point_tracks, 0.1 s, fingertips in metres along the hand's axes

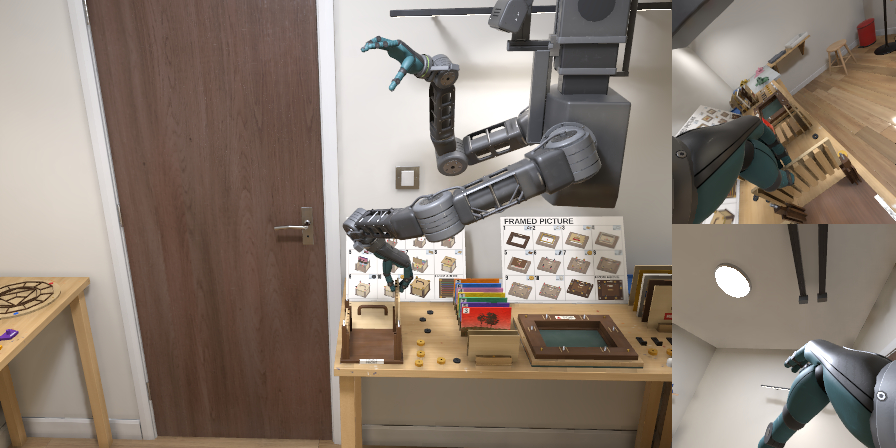R 118 -405 1534, -69 56 -46, -50 -83 -25, 96, tips 15 -12 123, 21 106 124, 4 106 125, -13 107 122. L 180 186 1749, 6 93 36, -99 2 13, 8, tips 14 -36 125, 21 -59 126, 4 -58 126, -13 -58 122. Base. Camera 992, -3 -94 -35
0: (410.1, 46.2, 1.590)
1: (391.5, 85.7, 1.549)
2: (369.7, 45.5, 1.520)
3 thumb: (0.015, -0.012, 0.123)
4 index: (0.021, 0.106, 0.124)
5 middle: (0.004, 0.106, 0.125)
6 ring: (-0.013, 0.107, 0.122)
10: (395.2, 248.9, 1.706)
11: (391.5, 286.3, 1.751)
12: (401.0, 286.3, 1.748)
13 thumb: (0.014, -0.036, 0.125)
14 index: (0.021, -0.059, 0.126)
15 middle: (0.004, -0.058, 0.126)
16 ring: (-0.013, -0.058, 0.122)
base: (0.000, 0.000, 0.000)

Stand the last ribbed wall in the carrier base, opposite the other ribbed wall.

0: (410.1, 46.2, 1.590)
1: (391.5, 85.8, 1.549)
2: (369.8, 45.6, 1.520)
10: (395.1, 251.8, 1.717)
11: (392.8, 289.4, 1.758)
12: (399.6, 289.4, 1.756)
13 thumb: (0.014, -0.041, 0.124)
14 index: (0.021, -0.056, 0.125)
15 middle: (0.004, -0.057, 0.125)
16 ring: (-0.012, -0.058, 0.122)
